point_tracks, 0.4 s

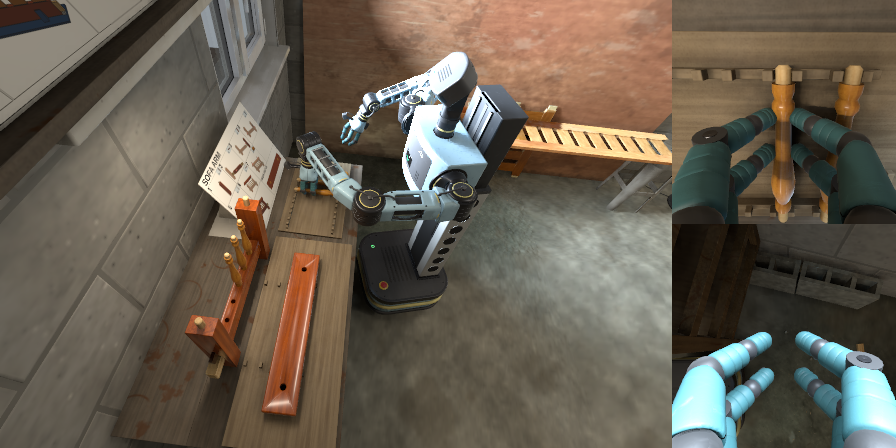R 52 -412 1572, -49 58 65, -15 -79 59, 19, tips 18 -18 131, 19 18 131, -19 17 131, -19 -17 131. L -101 -133 1237, -5 60 80, 12 -79 60, 8, tips 19 12 131, 19 -13 131, -19 -15 131, -19 13 132. Base. Camera 1742, 5 -60 -80
0: (358.7, 119.6, 1.494)
1: (346.3, 141.6, 1.561)
2: (345.0, 136.5, 1.584)
3: (0.018, -0.018, 0.131)
4: (0.019, 0.018, 0.131)
5: (-0.019, 0.017, 0.131)
6: (-0.019, -0.017, 0.131)
10: (308.4, 165.3, 1.141)
11: (309.3, 185.8, 1.246)
12: (308.1, 191.1, 1.228)
13: (0.019, 0.012, 0.131)
14: (0.019, -0.013, 0.131)
15: (-0.019, -0.015, 0.131)
16: (-0.019, 0.013, 0.132)
base: (0.000, 0.000, 0.000)

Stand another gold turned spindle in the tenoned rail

0: (358.7, 119.6, 1.494)
1: (346.3, 141.6, 1.561)
2: (344.9, 136.5, 1.584)
3: (0.018, -0.018, 0.132)
6: (-0.019, -0.018, 0.131)
10: (308.2, 161.1, 1.125)
11: (309.0, 183.0, 1.227)
12: (308.1, 186.8, 1.215)
13: (0.019, -0.003, 0.125)
14: (0.019, 0.009, 0.120)
15: (-0.019, 0.009, 0.120)
16: (-0.019, -0.010, 0.120)
